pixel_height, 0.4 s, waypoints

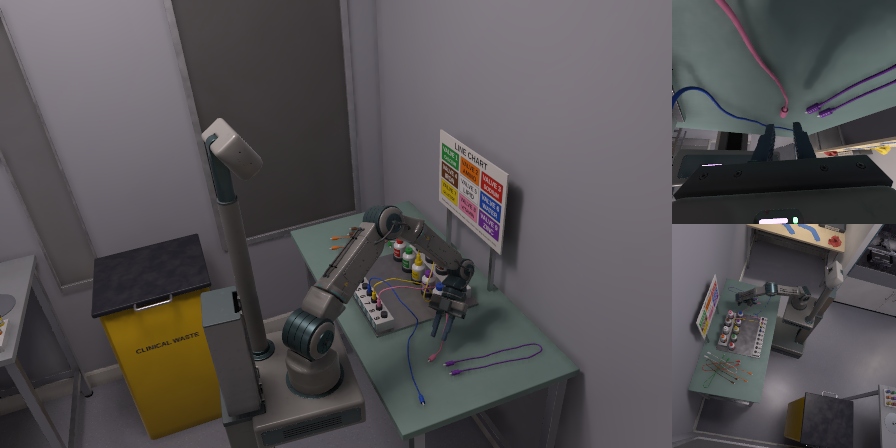R 223 1232 1275, -39 71 -59, 83 0 -55, 25. Base. Camera 1295, -4 53 85, 100 9 0

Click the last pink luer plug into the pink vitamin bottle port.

R436342045500513500500 B500500500
